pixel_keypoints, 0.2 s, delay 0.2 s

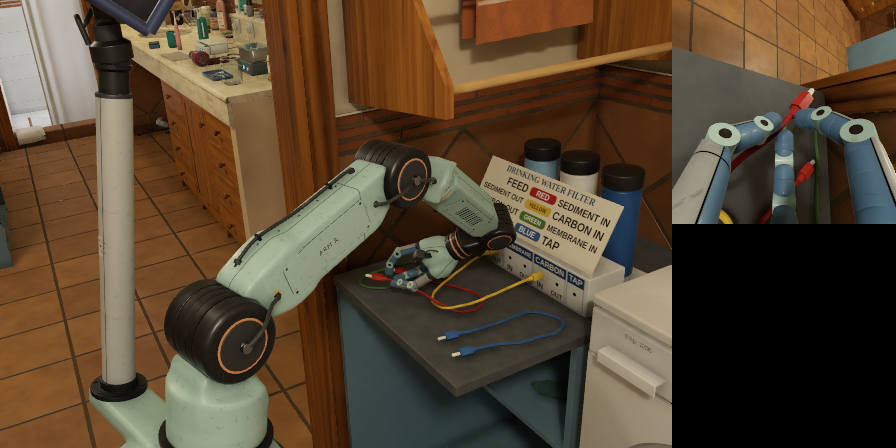R 134 119 1465, -74 45 51, -1 -75 66, 12, tips 0 -11 148, 17 10 146, -10 6 148. Base. Camera 1487, -7 -91 -41

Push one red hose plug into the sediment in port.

R604558507559604499557592494t500503499i500500500m503498499
